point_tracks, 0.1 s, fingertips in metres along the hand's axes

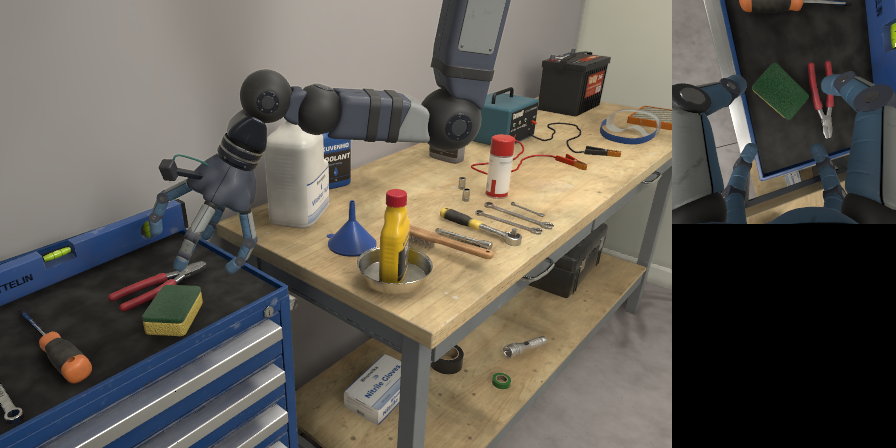R -212 33 850, -47 82 32, 7 -32 94, 107, tips 0 -62 147, 61 0 147, 0 62 147, -61 0 147. Base. Camera 609, -1 -90 -44
0: (226.5, 177.2, 0.811)
1: (180.3, 261.2, 0.790)
2: (206.6, 230.6, 0.910)
3 thumb: (0.000, -0.062, 0.147)
4 index: (0.061, 0.000, 0.147)
5 middle: (0.000, 0.062, 0.147)
6 ring: (-0.061, 0.000, 0.147)
base: (0.000, 0.000, 0.000)

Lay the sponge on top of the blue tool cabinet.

done
